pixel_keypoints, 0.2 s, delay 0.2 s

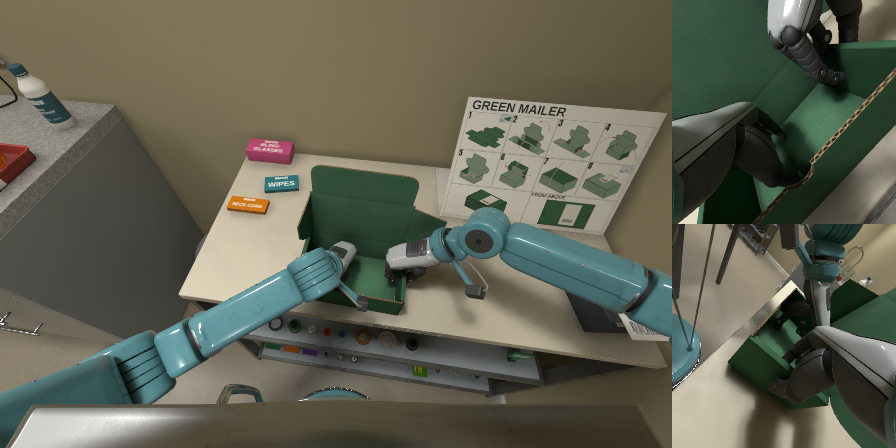R 137 118 625, 1 57 82, -98 -17 13, 2, tips 14 30 125, 21 49 122, 7 45 57. L 17 119 662, 1 58 81, -34 76 -55, 37, tips 17 -12 124, 15 -82 125, 6 -44 74. Base. Head 0 54. Camera 624, 0 -58 -81

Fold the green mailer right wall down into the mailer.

R575535491570579489557575490t500498499i497506501m500500502 L506540515501591517508564510t499499500i501501501m500500500 B500500500
